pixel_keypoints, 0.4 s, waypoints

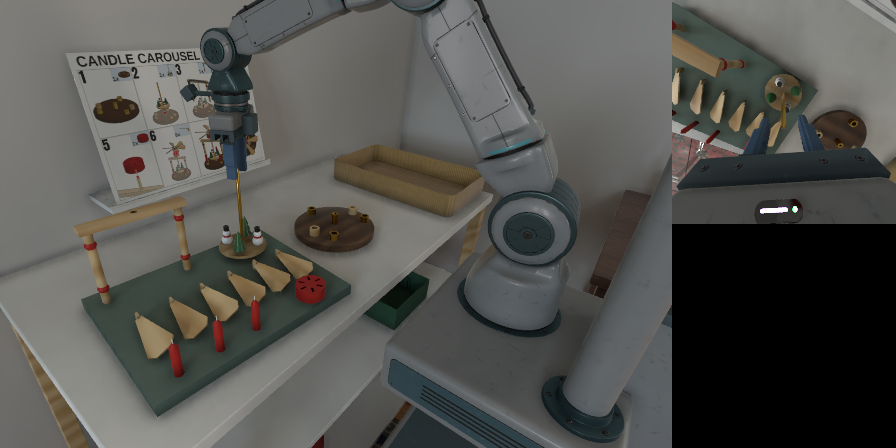R -202 -112 795, -4 88 48, 16 -47 87, 39. Base. Camera 504, 4 -88 -48

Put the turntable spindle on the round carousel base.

R398351519397443522407430513 B500500500
